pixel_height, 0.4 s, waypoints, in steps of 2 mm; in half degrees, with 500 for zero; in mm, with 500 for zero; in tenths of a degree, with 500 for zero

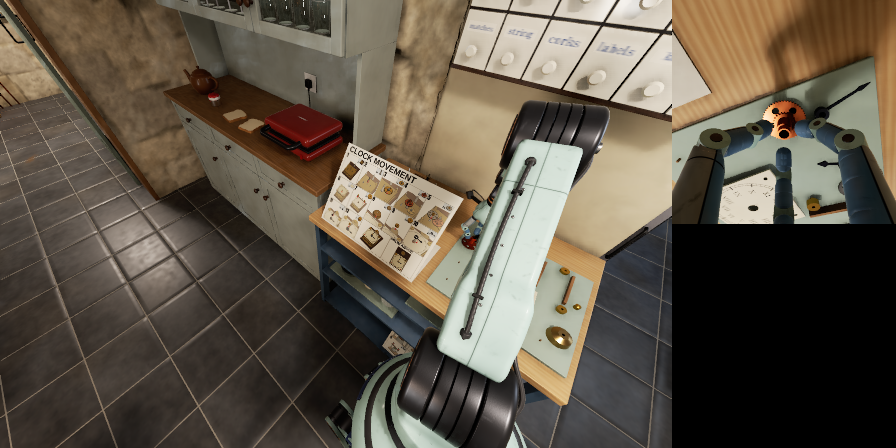R 476 672 538, -1 100 -1, 100 1 -8, 29, tips 0 -23 147, 19 11 147, -19 11 146. Base. Camera 1529, 0 75 66, 100 0 0

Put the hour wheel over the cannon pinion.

R472238418500500500502t500499500i501500500m499500500 B500500500
